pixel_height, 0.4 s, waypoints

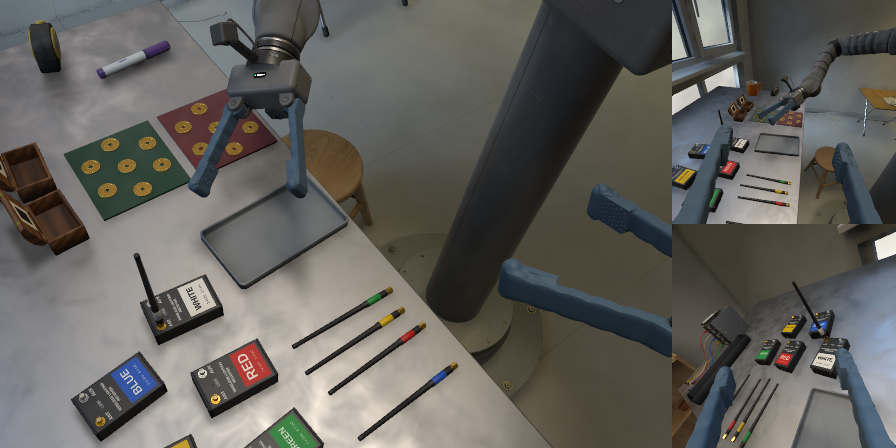R -63 572 463, -14 32 -94, -88 40 26, 124. L 217 391 277, -67 29 68, 73 12 67, 124. Camera 722, 6 81 58, 100 -8 0

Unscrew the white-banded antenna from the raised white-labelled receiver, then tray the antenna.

R215236108524543514460 L561239331
